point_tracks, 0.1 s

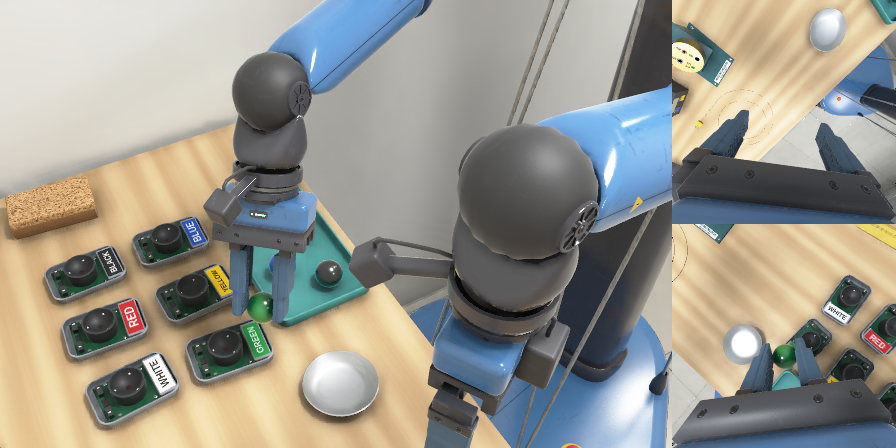R -79 84 782, -8 94 33, -98 -14 16, 33. L 106 140 571, 0 71 71, 52 -61 60, 94. Camera 708, -1 -71 -71
0: (265.5, 194.2, 0.742)
1: (283.9, 306.7, 0.778)
2: (235.9, 298.8, 0.787)
10: (497.0, 307.0, 0.486)
11: (501.5, 352.1, 0.605)
12: (441.5, 464.7, 0.536)

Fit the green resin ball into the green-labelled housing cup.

0: (238.7, 187.1, 0.754)
1: (253.8, 298.5, 0.790)
2: (210.4, 289.8, 0.798)
10: (497.0, 307.1, 0.486)
11: (501.6, 352.3, 0.605)
12: (441.6, 464.9, 0.536)
